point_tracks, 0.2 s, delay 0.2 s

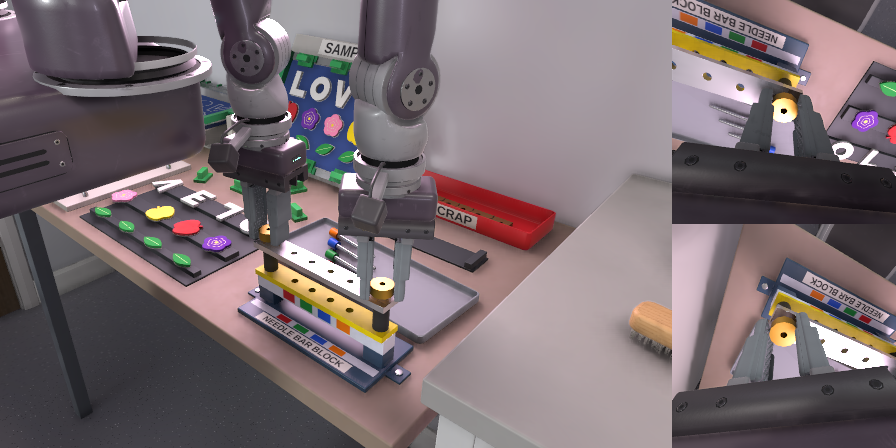R 51 67 600, -1 88 48, -100 -5 7, 26. L -86 8 705, 0 88 48, -85 -25 46, 24. Base. Camera 1239, 1 -88 -48
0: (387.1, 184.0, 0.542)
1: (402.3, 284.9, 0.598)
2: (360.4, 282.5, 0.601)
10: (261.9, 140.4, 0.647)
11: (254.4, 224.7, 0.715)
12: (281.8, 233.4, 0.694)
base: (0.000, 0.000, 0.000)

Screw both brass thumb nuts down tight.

0: (386.2, 183.6, 0.543)
1: (385.3, 288.4, 0.592)
2: (375.0, 279.2, 0.608)
10: (261.5, 140.5, 0.647)
11: (267.9, 225.3, 0.713)
12: (266.9, 232.9, 0.696)
